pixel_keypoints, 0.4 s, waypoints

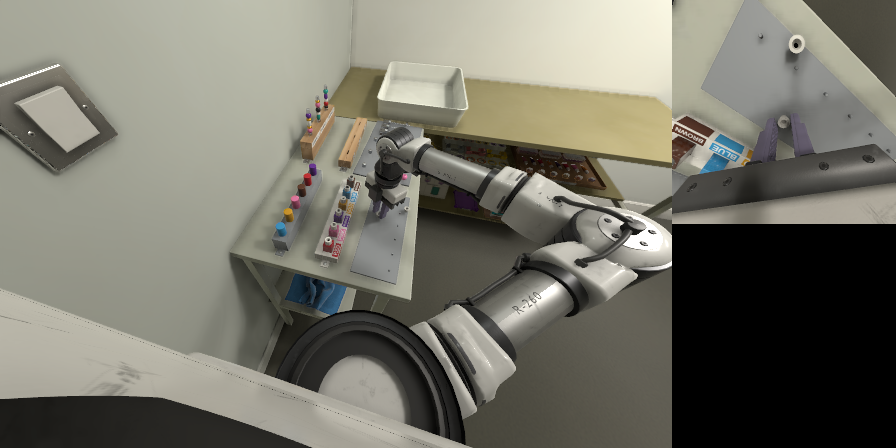R 132 -38 676, 0 61 79, 56 66 -50, 20. Camera 543, 0 -61 -79

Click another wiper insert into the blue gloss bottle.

R549432492539474488545482498
